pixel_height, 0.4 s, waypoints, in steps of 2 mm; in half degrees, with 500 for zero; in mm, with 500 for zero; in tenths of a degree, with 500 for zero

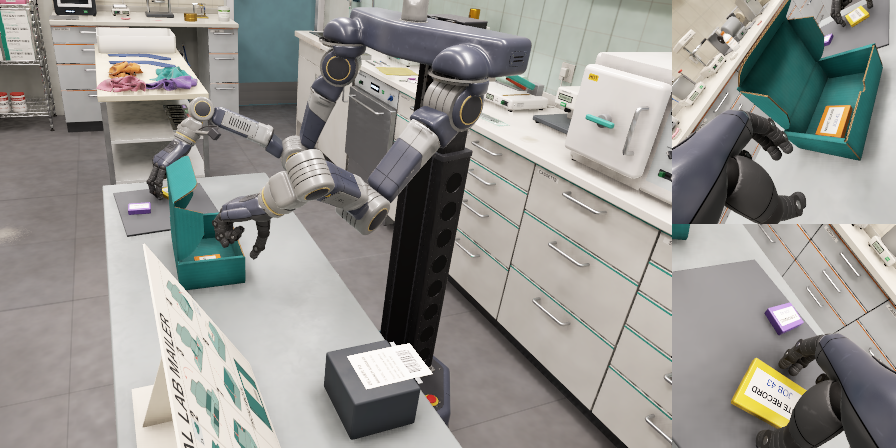R -411 638 1389, 0 100 0, -69 0 -72, 71, tips 15 4 125, 24 90 126, 6 90 125, -10 41 66, -22 39 60. L -145 523 906, -15 99 7, 89 17 -43, 44, tips 15 -18 124, 24 -76 125, 6 -77 125, -10 -41 66, -22 -39 60. Base. Camera 1519, 3 46 89, 100 -7 0

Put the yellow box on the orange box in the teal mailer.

R172189441500500500496t500503500i500497500m500496500r501500500l500500501 L240245498500499500501t500501500i499501501m500500500l500500500 B500500500
